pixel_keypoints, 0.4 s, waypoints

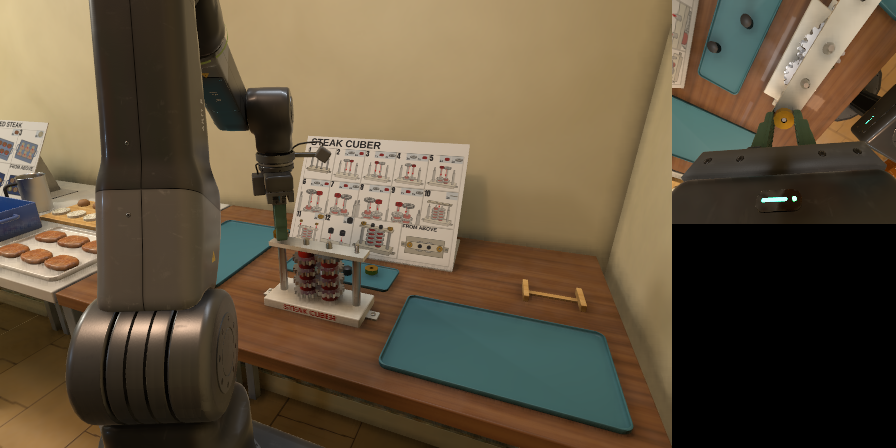R -106 12 772, 2 93 37, 22 36 -91, 27. Base. Camera 443, -1 -93 -37

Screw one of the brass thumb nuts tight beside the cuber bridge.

R440417500451503491437513511 B500500500
